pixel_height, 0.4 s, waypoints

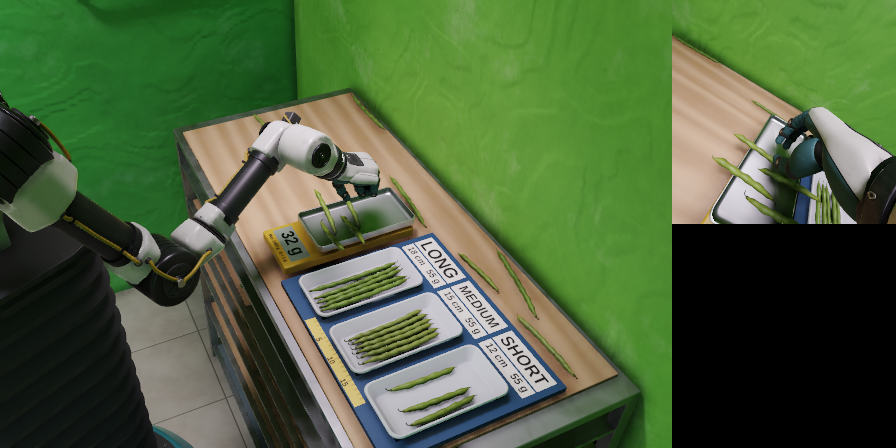R 35 859 1106, 0 97 23, 88 -11 47, 15, tips 15 32 124, 23 62 125, 6 62 126, -10 40 66, -21 39 59. Base. Camera 966, 0 65 76, 100 0 0

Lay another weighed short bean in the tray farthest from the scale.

R349195083502509497499t500500500i500500500m500500500r500500499l500500500 B500500500
